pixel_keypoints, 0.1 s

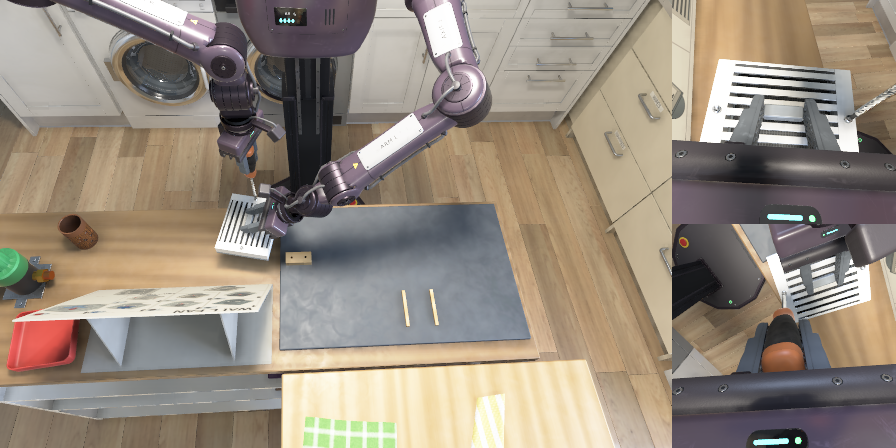R -195 -137 935, -4 49 87, -38 80 -47, 29. L -212 -9 1023, -79 19 58, 15 -86 48, 39. Base. Camera 1000, 4 -49 -87

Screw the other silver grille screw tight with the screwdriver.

R404350500412401493412412507 L448478503416481501411507505 B500500500
